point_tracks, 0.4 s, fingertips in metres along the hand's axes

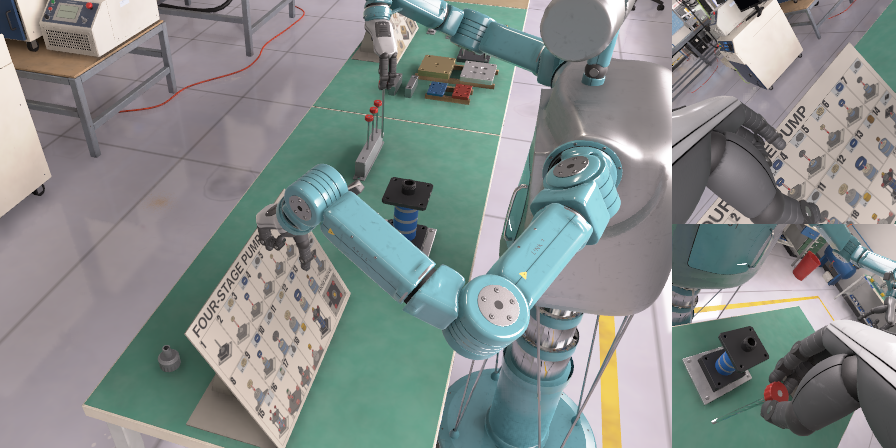R 115 -341 1439, -2 79 62, 11 62 -78, 17, tips 15 31 124, 23 63 125, 6 63 126. L -85 50 1032, 8 71 69, 79 38 -48, 44, tips 15 -6 124, 15 -87 125, 6 -44 74. Base. Camera 1783, 0 -79 -62
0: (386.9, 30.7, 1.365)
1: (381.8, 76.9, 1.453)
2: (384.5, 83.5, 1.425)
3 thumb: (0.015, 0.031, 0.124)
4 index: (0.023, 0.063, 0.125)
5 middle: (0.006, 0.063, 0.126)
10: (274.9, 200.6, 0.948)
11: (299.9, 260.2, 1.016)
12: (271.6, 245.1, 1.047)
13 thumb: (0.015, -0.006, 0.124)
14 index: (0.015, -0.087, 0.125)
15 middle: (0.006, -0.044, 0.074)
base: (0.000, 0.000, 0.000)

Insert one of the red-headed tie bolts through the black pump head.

0: (399.8, 53.5, 1.302)
1: (392.0, 102.6, 1.381)
2: (398.8, 106.0, 1.368)
3 thumb: (0.016, 0.045, 0.120)
4 index: (0.022, 0.056, 0.123)
5 middle: (0.006, 0.055, 0.122)
10: (274.9, 200.6, 0.948)
11: (299.8, 260.2, 1.016)
12: (271.7, 245.2, 1.047)
15 middle: (0.006, -0.043, 0.074)
